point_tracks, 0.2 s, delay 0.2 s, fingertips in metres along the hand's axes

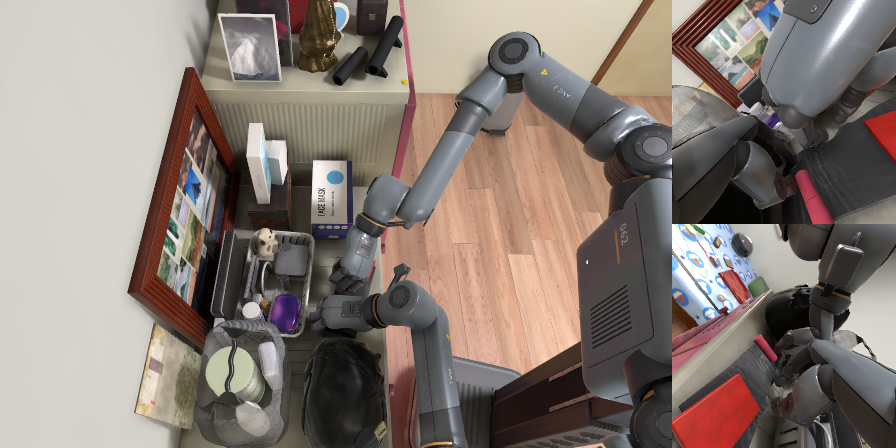R 10 124 981, -51 50 70, -10 77 -63, 4, tips 17 31 123, 25 61 125, 6 44 75, -13 40 67. L -6 208 958, -20 51 84, 97 19 12, 21, tips 18 -28 122, 25 -65 124, 6 -66 124, -14 -64 121. Camera 2058, 2 -51 -86
0: (370.1, 254.6, 0.897)
1: (339.9, 274.7, 0.989)
2: (338.9, 284.1, 0.974)
3 thumb: (0.017, 0.031, 0.123)
4 index: (0.025, 0.061, 0.125)
5 middle: (0.006, 0.044, 0.075)
6 ring: (-0.013, 0.040, 0.067)
10: (344.4, 299.4, 0.857)
11: (341.4, 321.4, 0.960)
12: (322.7, 318.2, 0.955)
13 thumb: (0.018, -0.028, 0.122)
14 index: (0.025, -0.065, 0.124)
15 middle: (0.006, -0.066, 0.124)
16 ring: (-0.014, -0.064, 0.121)

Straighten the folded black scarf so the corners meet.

0: (378.9, 259.6, 0.894)
1: (347.0, 276.5, 0.988)
2: (344.7, 284.6, 0.974)
3 thumb: (0.017, 0.032, 0.123)
4 index: (0.024, 0.060, 0.125)
10: (353.3, 299.1, 0.862)
11: (342.6, 322.0, 0.963)
12: (323.0, 315.9, 0.954)
13 thumb: (0.017, -0.023, 0.123)
16 ring: (-0.014, -0.062, 0.121)
